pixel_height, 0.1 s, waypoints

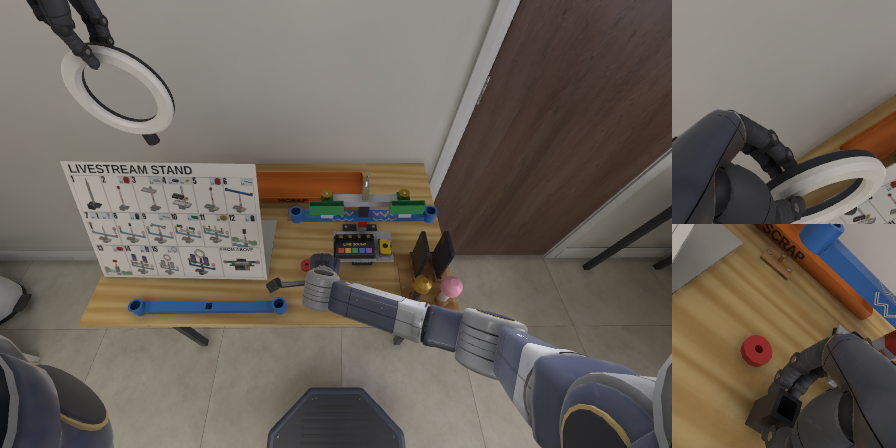R -44 765 340, 0 100 0, -1 0 100, 20, tips 15 28 124, 24 63 126, 6 63 125, -10 42 56, -22 42 51. L -362 226 470, 0 100 0, 1 0 -100, 16, tips 15 -30 125, 24 -61 126, 6 -62 125, -10 -43 56, -22 -42 51. Base. Head 0 55. Camera 803, 0 82 57, 100 0 0

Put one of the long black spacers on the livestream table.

R318279039500500500488t499499500i500501500m500500500r500500500l500500500 L095051578500501500486t504471489i496519493m500510495r500501500l501501501 B500500500 E500499
